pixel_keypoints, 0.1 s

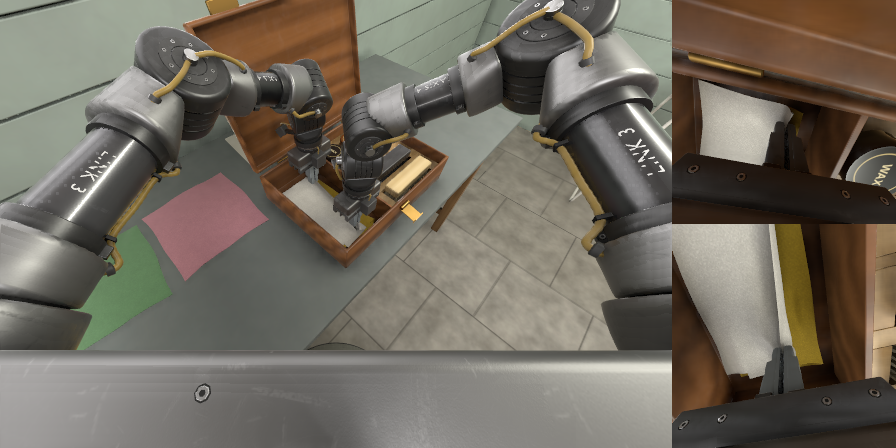R 48 -11 660, 0 54 84, 70 -60 38, 2. L -68 -134 742, 0 54 84, 70 -60 38, 2. Base. Head 0 57. Camera 584, 0 -54 -84

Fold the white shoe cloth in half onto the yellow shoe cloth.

R519446473513494479517490475 L468377474474426475470430480 B500500500
